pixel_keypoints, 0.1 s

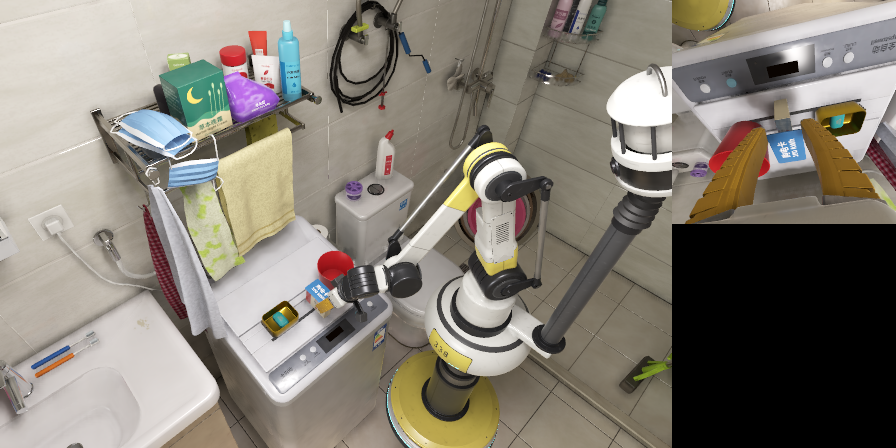R -21 233 1321, -34 34 88, -75 47 -47, 51. Camera 2076, 0 -70 -71

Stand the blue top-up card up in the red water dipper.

R505593498501602495484617498
